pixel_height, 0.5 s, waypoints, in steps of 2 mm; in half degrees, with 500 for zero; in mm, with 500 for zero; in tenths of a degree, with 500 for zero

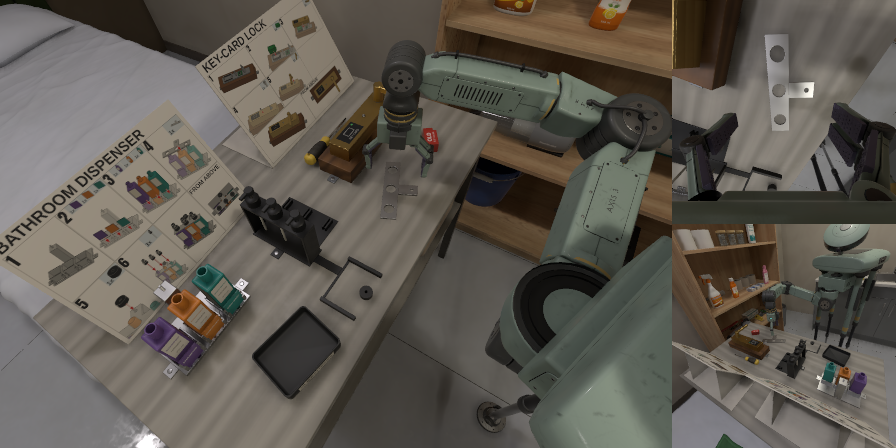R 82 628 562, 0 100 0, 98 0 -18, 110. Base. Camera 1509, -7 83 55, 100 9 0

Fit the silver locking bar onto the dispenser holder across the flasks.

R401176417500497500500 B500500500
